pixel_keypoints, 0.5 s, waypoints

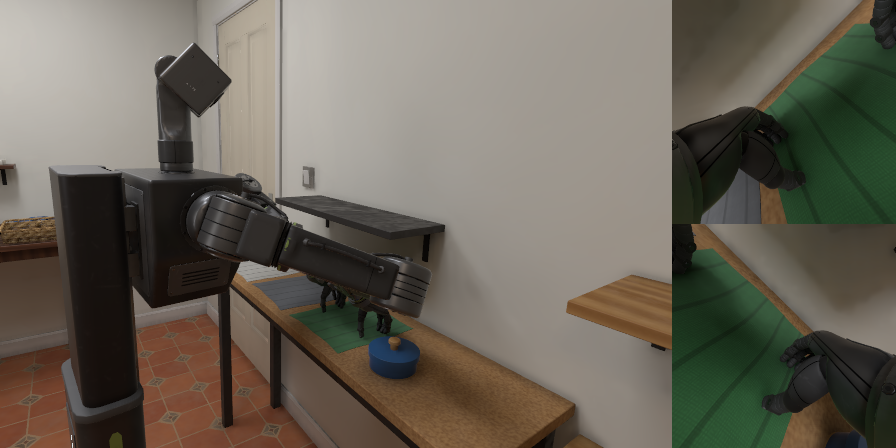R 97 295 1081, -3 98 21, 82 -9 56, 51, tips 13 8 105, 17 71 105, 3 71 105, -10 71 102, -22 70 93. L -10 260 1230, -3 98 21, -82 9 -56, 50, tips 13 -8 105, 18 -70 106, 3 -71 105, -10 -72 102, -23 -73 92. Base. Camera 519, 3 -98 -20

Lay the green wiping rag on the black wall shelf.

R536597500527662505540655494t499505500i500494500m500495500r500494500l499501499 L497568501489625505502620496t500495500i500505500m500505500r500506500l500504500 B500500500
